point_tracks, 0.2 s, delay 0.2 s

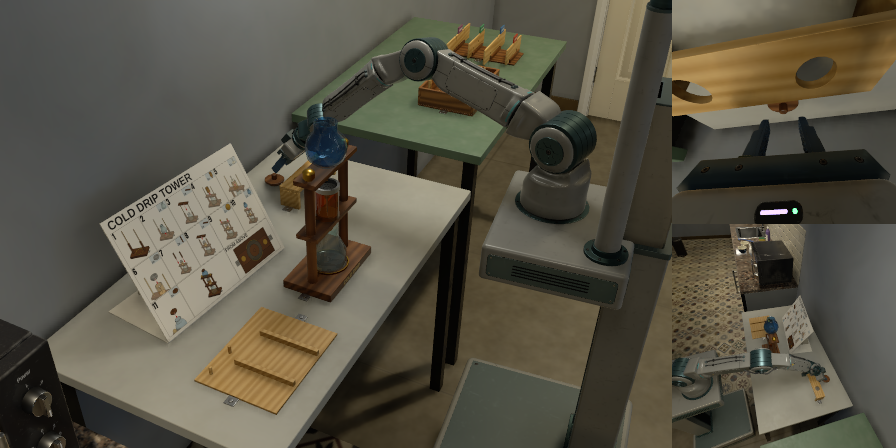R -155 -171 2194, -51 47 72, -53 48 -70, 41. Base. Camera 1167, -1 -83 -56
0: (300.8, 140.3, 2.108)
1: (286.7, 158.8, 2.215)
2: (274.4, 167.9, 2.173)
base: (0.000, 0.000, 0.000)

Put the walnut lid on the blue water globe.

0: (294.2, 148.1, 2.138)
1: (280.6, 166.0, 2.245)
2: (268.3, 175.1, 2.203)
